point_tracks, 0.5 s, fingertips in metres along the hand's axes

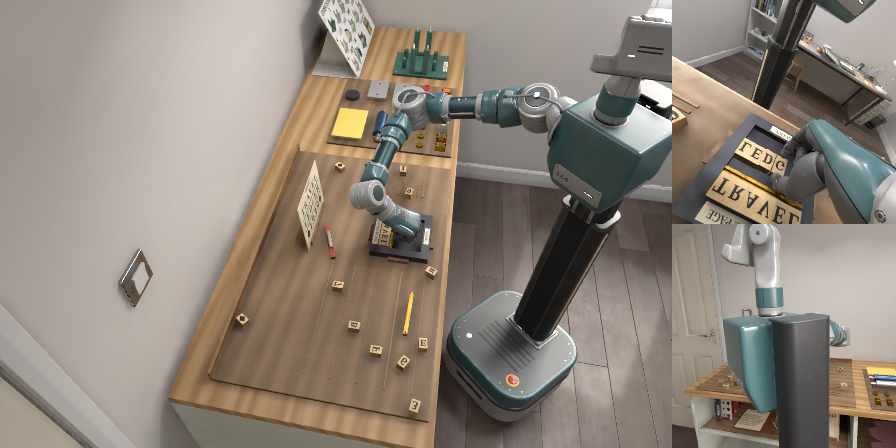R 197 25 1467, 6 50 86, 98 13 -15, 13, tips 15 26 124, 15 65 125, 7 44 67, -10 41 60, -22 41 54. Base. Camera 2030, -2 -66 -75
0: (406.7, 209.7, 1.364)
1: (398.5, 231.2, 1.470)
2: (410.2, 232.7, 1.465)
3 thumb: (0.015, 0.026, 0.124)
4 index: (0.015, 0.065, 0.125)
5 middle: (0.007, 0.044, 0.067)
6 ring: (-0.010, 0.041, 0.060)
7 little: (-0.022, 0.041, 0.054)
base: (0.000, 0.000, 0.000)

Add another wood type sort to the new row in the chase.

0: (406.5, 209.4, 1.366)
1: (398.1, 230.8, 1.472)
2: (410.3, 232.5, 1.467)
3 thumb: (0.015, 0.025, 0.124)
4 index: (0.015, 0.067, 0.125)
6 ring: (-0.010, 0.041, 0.059)
7 little: (-0.021, 0.040, 0.055)
